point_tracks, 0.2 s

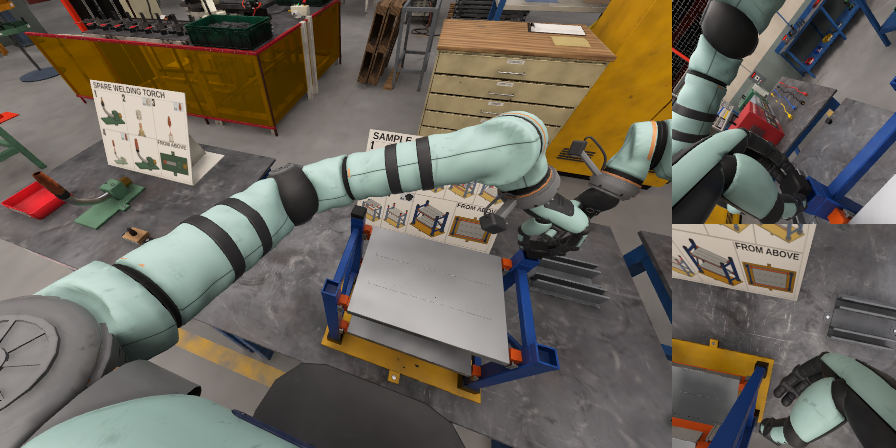R 407 28 473, -74 67 -3, 36 44 82, 24, tips 13 21 105, 18 58 105, 4 58 105. L 325 37 391, 21 60 77, -93 -13 36, 21, tips 12 -22 104, 18 -56 105, 3 -56 105. Base. Head 19 46. Camera 1392, -3 -63 -78
0: (589.3, 195.9, 0.477)
1: (549.4, 232.8, 0.455)
2: (541.6, 241.7, 0.492)
3: (0.013, 0.021, 0.105)
4: (0.018, 0.058, 0.105)
5: (0.004, 0.058, 0.105)
10: (580.3, 194.2, 0.299)
11: (523.0, 244.2, 0.398)
12: (554.4, 248.4, 0.384)
13: (0.012, -0.022, 0.104)
14: (0.018, -0.056, 0.105)
15: (0.003, -0.056, 0.105)
base: (0.000, 0.000, 0.000)
head: (0.334, 0.800)

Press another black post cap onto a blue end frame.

0: (589.5, 196.0, 0.477)
1: (549.6, 232.9, 0.455)
2: (541.8, 241.8, 0.492)
3: (0.013, 0.021, 0.104)
4: (0.017, 0.058, 0.105)
5: (0.004, 0.058, 0.104)
10: (577.1, 195.2, 0.302)
11: (526.3, 245.2, 0.399)
12: (546.4, 247.9, 0.390)
13: (0.013, -0.036, 0.100)
14: (0.017, -0.048, 0.103)
15: (0.003, -0.050, 0.103)
